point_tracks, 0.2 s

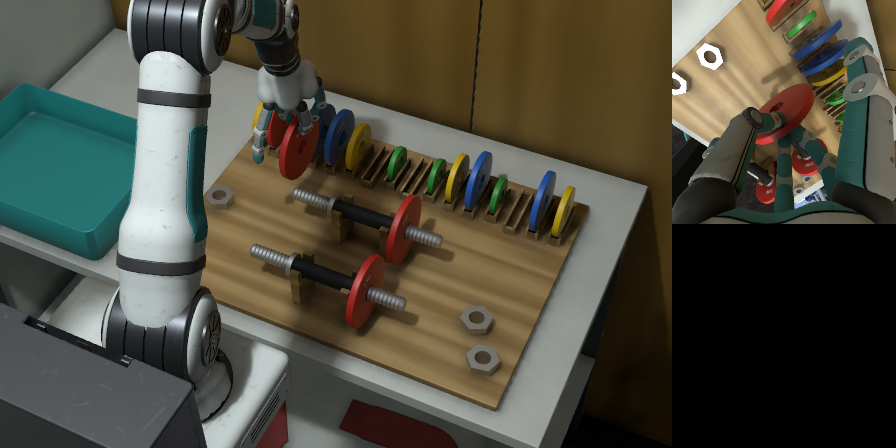R -65 -174 1725, 13 53 84, 89 31 -34, 8, tips 0 -11 146, 96 -31 142, 6 11 145, -6 10 146, -89 -29 145. Base. Camera 1354, -3 -69 -73
0: (284.7, 74.4, 1.625)
1: (289.6, 118.4, 1.730)
2: (304.0, 123.0, 1.721)
3: (0.000, -0.011, 0.146)
4: (0.096, -0.031, 0.142)
5: (0.006, 0.011, 0.145)
6: (-0.006, 0.010, 0.146)
7: (-0.089, -0.029, 0.145)
base: (0.000, 0.000, 0.000)

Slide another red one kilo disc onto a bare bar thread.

0: (271.5, 97.8, 1.638)
1: (276.4, 140.3, 1.743)
2: (291.8, 145.3, 1.732)
3: (0.000, 0.016, 0.126)
4: (0.091, -0.029, 0.145)
5: (-0.005, -0.010, 0.129)
6: (0.007, -0.012, 0.129)
